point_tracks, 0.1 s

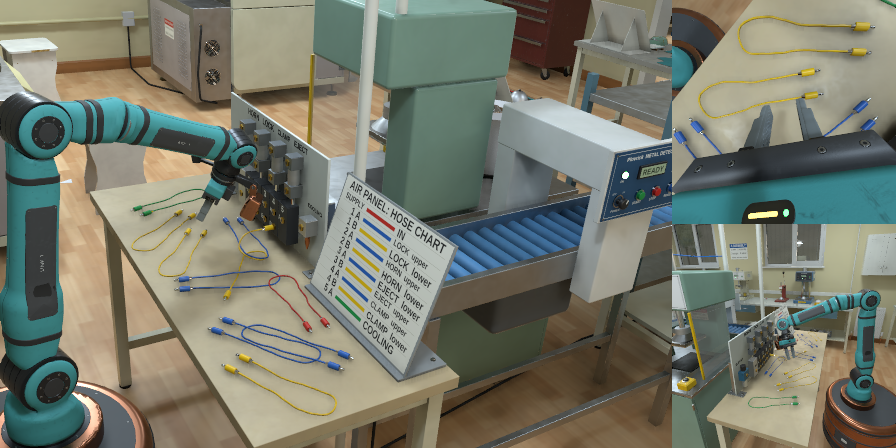R -364 -31 2028, -48 74 47, 10 -48 87, 34. Camera 984, 5 -90 -44
0: (220.2, 178.1, 1.972)
1: (199.8, 216.4, 2.005)
2: (204.9, 207.2, 2.052)

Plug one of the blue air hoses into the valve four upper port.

0: (225.3, 177.3, 1.970)
1: (206.1, 211.1, 2.029)
2: (219.1, 203.5, 2.068)
